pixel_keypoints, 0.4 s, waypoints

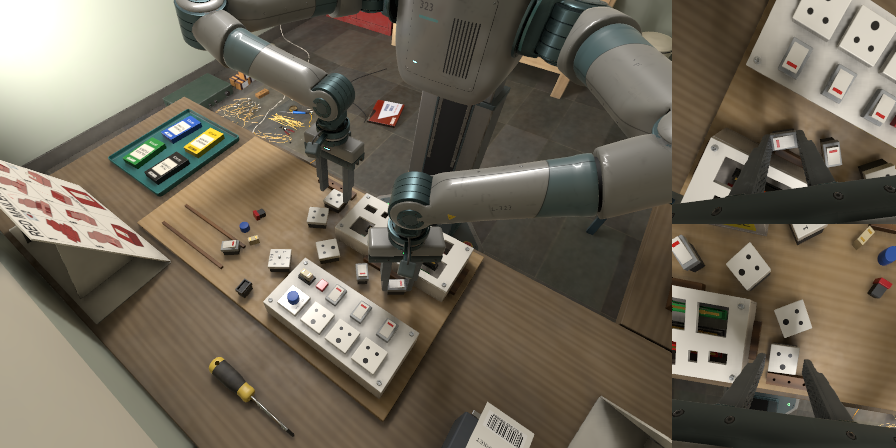R -1 -82 900, 3 61 79, -81 -45 37, 58. L 126 124 762, 3 62 79, -100 1 3, 38. Base. Camera 727, -3 -61 -79

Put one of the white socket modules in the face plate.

R497393500 L571515442551569449575568450 B500500500
